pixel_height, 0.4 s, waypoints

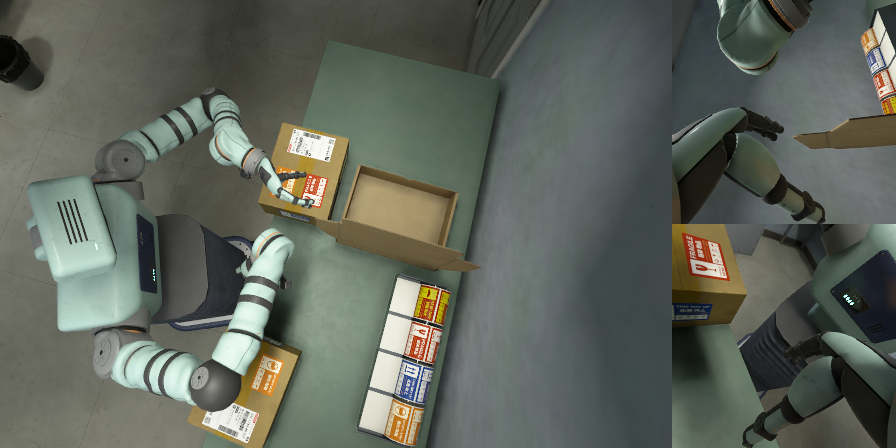R -196 1061 93, 20 98 0, -96 19 -19, 81, tips 13 -10 103, 18 87 105, 3 90 105. L -76 915 273, 92 39 -3, -18 48 86, 81, tips 12 11 103, 18 -90 104, 3 -90 105. Base. Camera 1270, -1 98 20, 100 1 0

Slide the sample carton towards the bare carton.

R267262209499482494500t500500500i500501499m500500500 L312172316538498445500t500500500i501499500 B500500500
